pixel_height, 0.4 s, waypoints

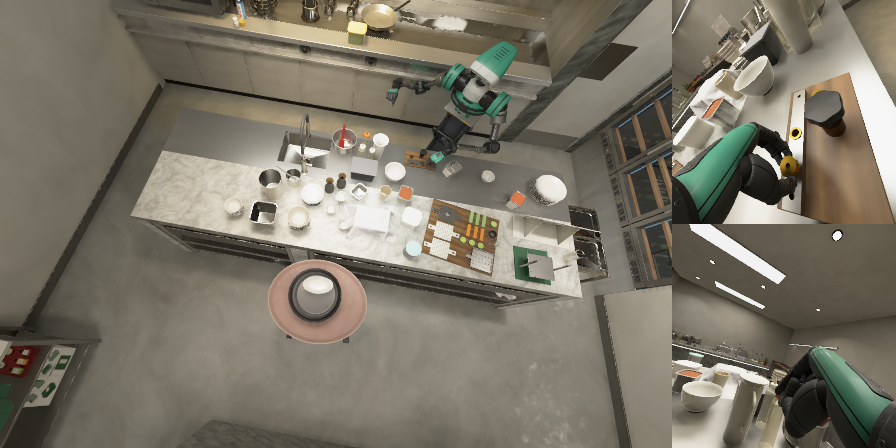R 519 1642 1656, -12 55 -83, -42 -78 -46, 0, tips 21 44 80, 18 48 125, 6 43 75, -10 40 66, -22 39 60. L 861 1879 1296, 1 100 0, 94 -1 34, 22, tips 14 -27 124, 24 -66 125, 6 -62 125, -10 -43 56, -22 -41 51. Base. Camera 1925, 5 93 37, 100 -5 0

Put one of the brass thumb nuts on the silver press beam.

R391104284501500500500t500500500i499501500m501500499r500500501l500500501 L430162042500500500503t500501500i500499500m500499500r499501501l501501501 B500500499
